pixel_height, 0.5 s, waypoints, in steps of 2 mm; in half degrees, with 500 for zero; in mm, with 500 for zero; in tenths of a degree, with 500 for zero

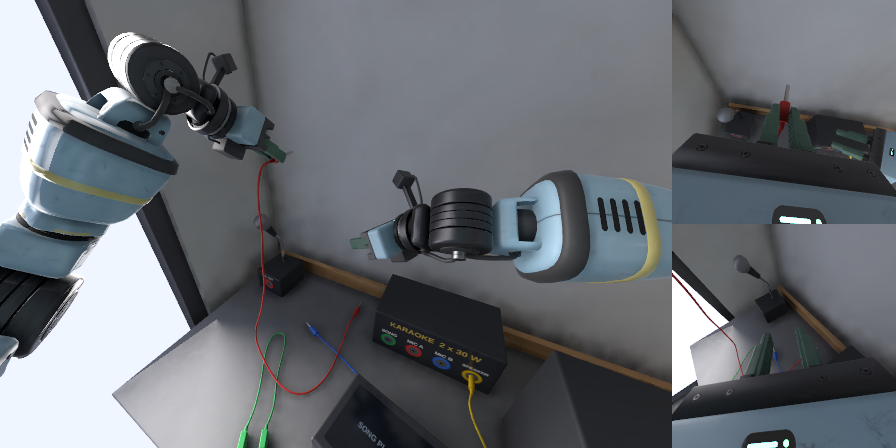R 57 249 391, -47 55 69, 81 -3 58, 32. L -120 91 455, 42 57 70, 86 0 -51, 13. Base. Camera 1363, 0 48 88, 100 0 0

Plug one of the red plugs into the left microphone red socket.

R362239557 L274154636500500500487 B536574566
